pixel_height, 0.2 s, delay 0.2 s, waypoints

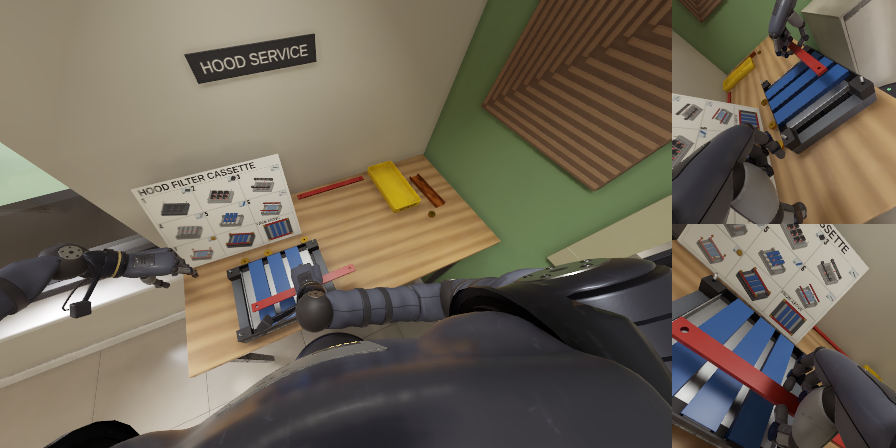R -87 640 186, 3 100 5, -38 -3 92, 9, tips 18 30 107, 18 62 108, 6 45 62, -10 43 56, -22 42 51. L -433 610 198, 0 100 0, -93 0 -38, 40, tips 15 -9 124, 15 -84 126, 6 -44 74, -10 -40 66, -21 -39 60. Base. Head -18 58. Camera 747, 0 85 53, 100 0 0

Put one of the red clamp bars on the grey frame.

R289309101500499499491t500502498i501494497m500499501r500500500l500500500 L179279137501500501499t500500500i500500500m500500500r500500500l500500500 B500500500 E499500
